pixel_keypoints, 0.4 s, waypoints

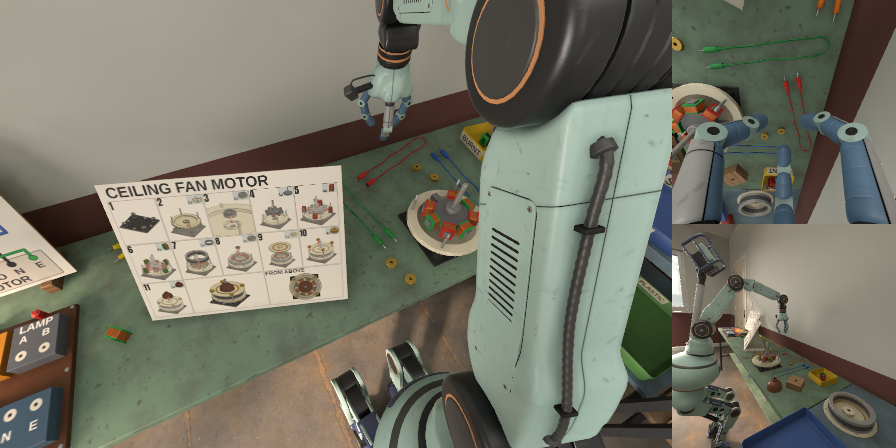R 108 -225 652, 2 50 87, 2 -87 50, 42, tips 0 -29 147, 25 15 146, -25 14 146. Base. Head -25 55. Camera 623, 0 -57 -82

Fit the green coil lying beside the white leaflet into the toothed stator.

R505225248509343294504304304t500500500i500500500m500500500 B500500500 E499500
